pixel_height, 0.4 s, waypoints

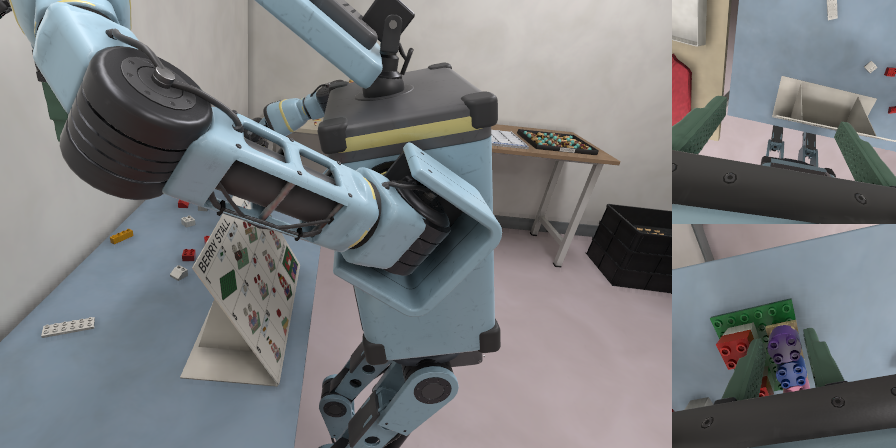R -231 629 1403, 1 100 -1, 100 -1 1, 40. L -317 181 576, 0 100 0, 2 0 100, 110. Base. Camera 681, 5 47 88, 100 -9 0

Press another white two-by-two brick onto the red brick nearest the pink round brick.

R254183064502500502499 L091119501500500500500 B500500500
